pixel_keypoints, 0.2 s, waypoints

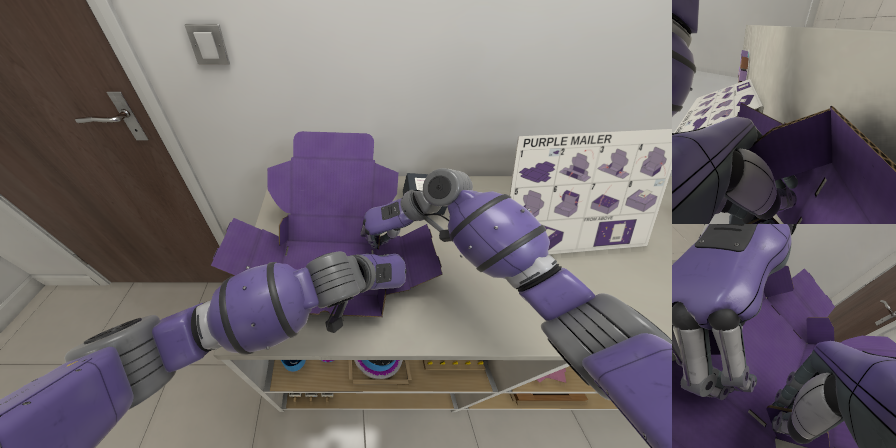R 102 46 610, 0 52 86, -100 -1 1, 0, tips 13 38 124, 22 50 125, 4 51 125, -13 50 122. L 101 108 565, 1 4 100, -100 0 1, 1, tips 14 -39 124, 23 -53 125, 6 -56 126, -13 -49 122. Base. Head 0 46. Camera 522, 0 -70 -72

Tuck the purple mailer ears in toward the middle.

R547490509543530505535530505t510529487i497484492m500496498r501494497 L553582500536567500550568500t501509500i499491500m499492500r500490500 B500500500 E500500
